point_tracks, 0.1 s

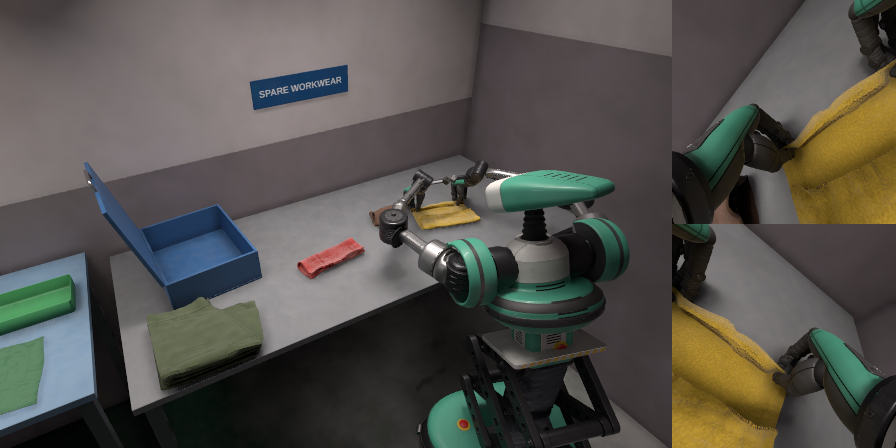R 524 -98 1912, 4 84 55, -31 -51 80, 2, tips 17 35 124, 20 51 126, 5 52 125, -13 47 122, -27 49 109. L 345 -70 1882, 4 83 56, 11 55 -83, 1, tips 16 -35 124, 23 -51 126, 4 -51 125, -13 -47 122, -28 -49 109. Base. Camera 1003, -4 -84 -55
0: (458.8, 175.9, 1.846)
1: (456.9, 201.8, 1.903)
2: (454.2, 199.4, 1.920)
3: (0.017, 0.035, 0.124)
4: (0.020, 0.051, 0.126)
5: (0.005, 0.052, 0.125)
6: (-0.013, 0.047, 0.122)
7: (-0.027, 0.049, 0.109)
10: (417.5, 182.1, 1.816)
11: (416.3, 208.0, 1.874)
12: (415.0, 205.5, 1.891)
13: (0.016, -0.035, 0.124)
14: (0.023, -0.051, 0.126)
15: (0.004, -0.051, 0.125)
16: (-0.013, -0.047, 0.122)
17: (-0.028, -0.049, 0.109)
base: (0.000, 0.000, 0.000)

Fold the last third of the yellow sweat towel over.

0: (459.0, 176.2, 1.847)
1: (456.9, 201.9, 1.905)
2: (454.5, 199.7, 1.921)
3: (0.020, 0.067, 0.110)
4: (0.019, 0.031, 0.117)
5: (0.005, 0.041, 0.120)
6: (-0.013, 0.048, 0.121)
7: (-0.028, 0.050, 0.109)
10: (417.4, 182.5, 1.817)
11: (416.2, 208.5, 1.876)
12: (415.0, 206.0, 1.892)
13: (0.019, -0.069, 0.108)
14: (0.019, -0.034, 0.117)
15: (0.005, -0.040, 0.120)
